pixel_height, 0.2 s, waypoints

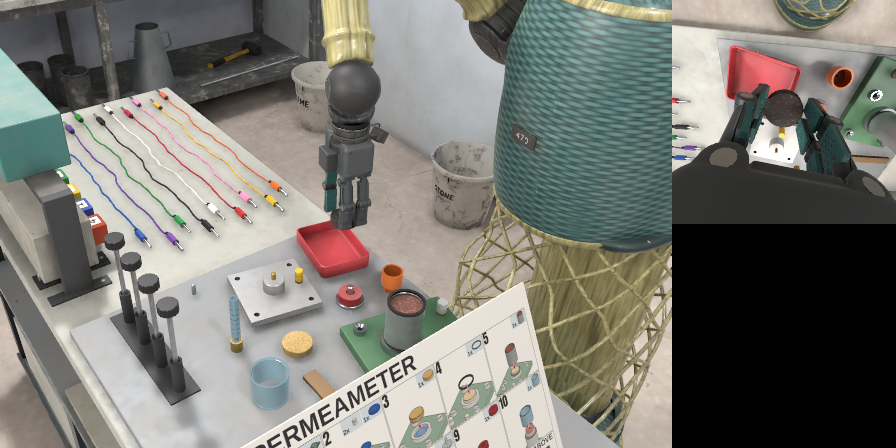R 43 692 993, -1 100 -1, 43 0 -90, 47. Base. Camera 840, 2 59 81, 100 -4 0

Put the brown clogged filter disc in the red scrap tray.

R336213116501500500498 B500500500
